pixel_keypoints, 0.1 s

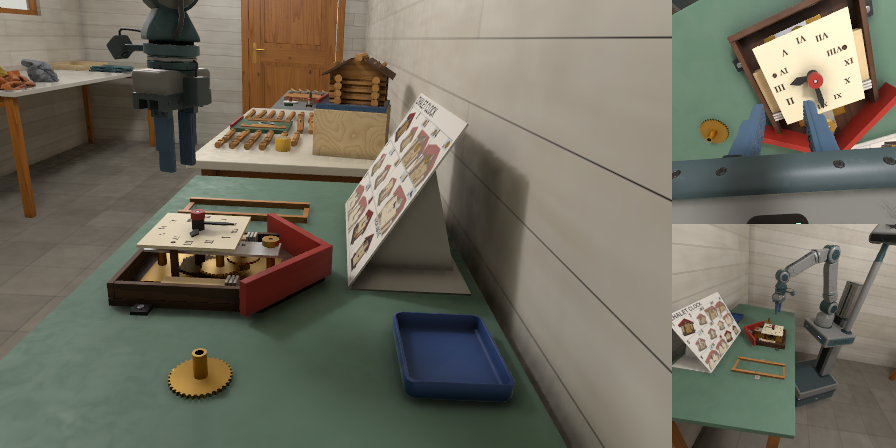R -219 -90 699, -5 94 34, 30 -31 90, 37. Base. Camera 1186, 5 -94 -35

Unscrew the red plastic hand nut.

R348280549335410559368404534 B500500500
